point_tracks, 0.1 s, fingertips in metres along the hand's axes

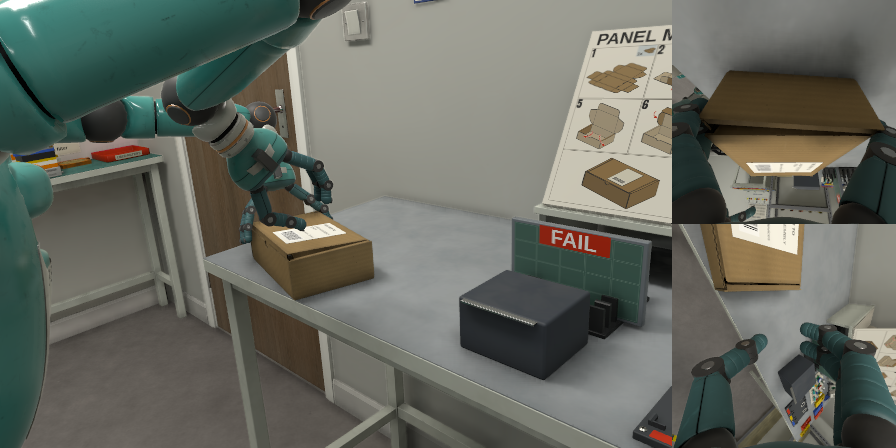R -40 -24 825, 62 59 52, 61 -78 15, 36, tips 0 -27 145, 12 26 146, -12 26 146. L -100 13 1104, 24 97 -10, 90 -19 38, 126, tips 0 94 132, 12 -84 140, -12 -81 142. Base. Camera 1192, -9 -95 -31
0: (252.3, 154.6, 0.763)
1: (296.7, 221.5, 0.821)
2: (319.8, 192.6, 0.829)
3 thumb: (0.000, -0.027, 0.145)
4 index: (0.012, 0.026, 0.146)
5 middle: (-0.012, 0.026, 0.146)
10: (271.0, 172.1, 1.116)
11: (318.4, 222.6, 1.132)
12: (249.7, 236.8, 1.076)
13 thumb: (0.000, 0.094, 0.132)
14 index: (0.012, -0.084, 0.140)
15 middle: (-0.012, -0.081, 0.142)
base: (0.000, 0.000, 0.000)

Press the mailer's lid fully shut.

0: (252.0, 154.6, 0.762)
1: (296.5, 221.5, 0.821)
2: (319.6, 192.6, 0.829)
3 thumb: (0.000, -0.028, 0.146)
4 index: (0.012, 0.025, 0.146)
10: (271.2, 168.5, 1.109)
11: (318.5, 219.6, 1.128)
12: (249.6, 233.8, 1.072)
13 thumb: (0.000, 0.093, 0.133)
14 index: (0.012, -0.083, 0.140)
15 middle: (-0.012, -0.078, 0.143)
